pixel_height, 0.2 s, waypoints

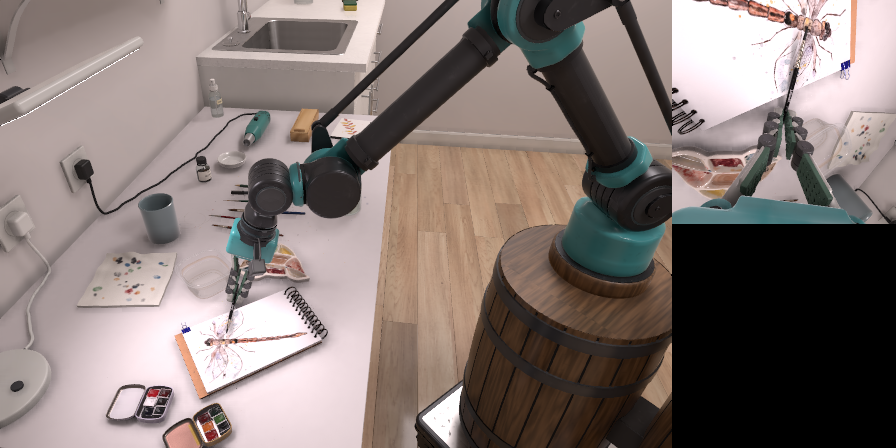R -196 643 655, -34 94 -1, -94 -34 1, 4. Camera 668, 0 59 81, 100 0 0

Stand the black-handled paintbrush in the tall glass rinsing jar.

R250262075501500500496
